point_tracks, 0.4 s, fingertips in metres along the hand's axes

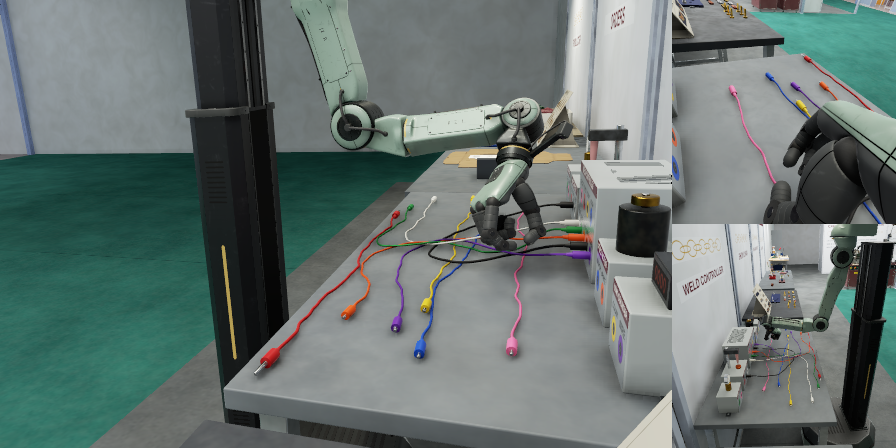R 324 44 965, 30 94 -13, -90 23 -38, 10, tips 23 35 129, 23 76 130, 8 52 90, -14 49 80. Base. Camera 364, -5 -97 -25
0: (497.0, 184.1, 0.980)
1: (526.9, 246.3, 0.971)
2: (513.7, 250.6, 0.959)
3 thumb: (0.023, 0.035, 0.129)
4 index: (0.023, 0.076, 0.130)
5 middle: (0.008, 0.052, 0.090)
6 ring: (-0.014, 0.049, 0.080)
base: (0.000, 0.000, 0.000)

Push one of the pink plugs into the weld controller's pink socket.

0: (490.7, 202.6, 0.904)
1: (516.5, 273.2, 0.884)
2: (499.1, 276.2, 0.879)
3 thumb: (0.023, 0.036, 0.129)
